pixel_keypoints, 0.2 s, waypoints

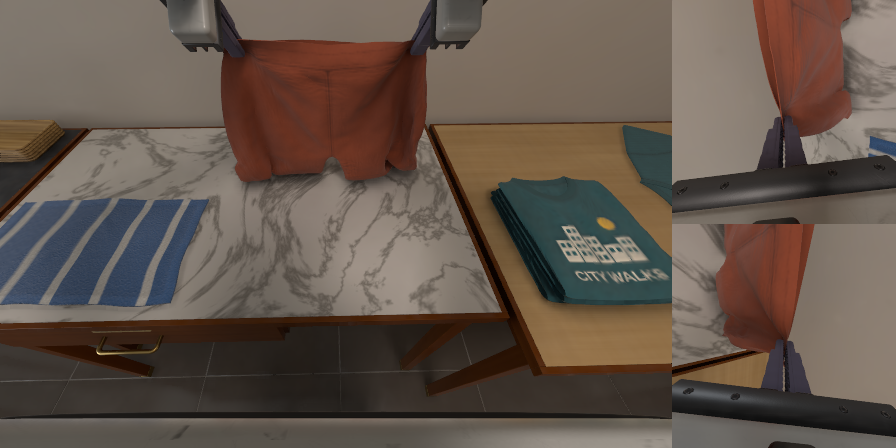R 149 -323 462, -1 -16 99, -2 -99 -16, 4. L -178 -316 457, -2 -16 99, 1 99 16, 4. Base. Head 0 52. Camera 683, 0 -62 -79

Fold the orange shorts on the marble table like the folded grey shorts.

R612192502581269501582252505 L367197502401272501400256505 B500500500 E500499
